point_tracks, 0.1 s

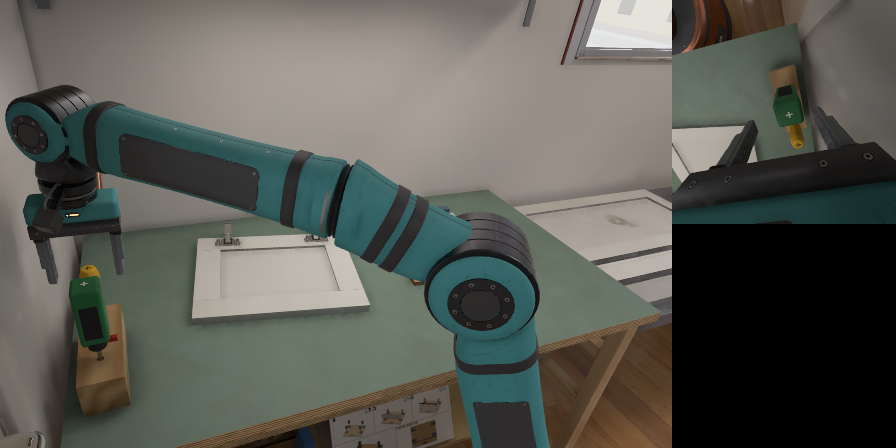R -371 68 697, -10 86 50, -92 11 -38, 78. Base. Camera 1512, 8 -86 -50
0: (71.0, 196.8, 0.637)
1: (121.5, 263.7, 0.716)
2: (47.9, 273.5, 0.679)
base: (0.000, 0.000, 0.000)

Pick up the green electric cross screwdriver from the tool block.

0: (66.3, 217.1, 0.649)
1: (115.1, 280.7, 0.726)
2: (48.0, 291.0, 0.693)
